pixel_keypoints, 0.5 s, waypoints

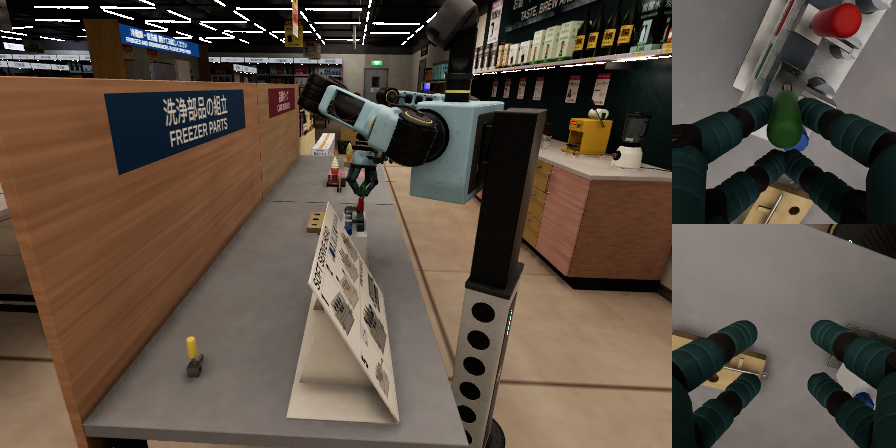R 179 -245 1423, -2 94 34, 28 33 -90, 30, tips 19 -23 131, 19 23 131, -19 23 131, -19 -23 131. L 81 -109 1260, -11 97 21, -90 0 -45, 9, tips 18 13 130, 19 -12 130, -19 -4 130, -19 5 130. Base. Camera 1375, 2 -94 -34

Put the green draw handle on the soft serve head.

R548352500543400503550403496t500500500i500501500m500499500r500500500 L527397502520451504526452501t499474486i503542466m500536468r500463468 B500500500
